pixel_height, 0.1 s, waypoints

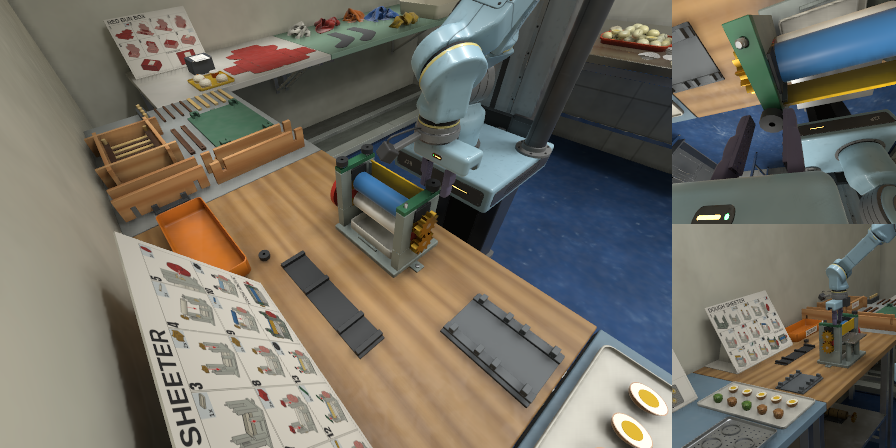R 148 342 452, 1 100 0, -59 1 81, 34. Base. Camera 539, -4 70 71, 100 6 0

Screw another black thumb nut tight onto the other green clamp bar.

R427179197499497499500 B500501500
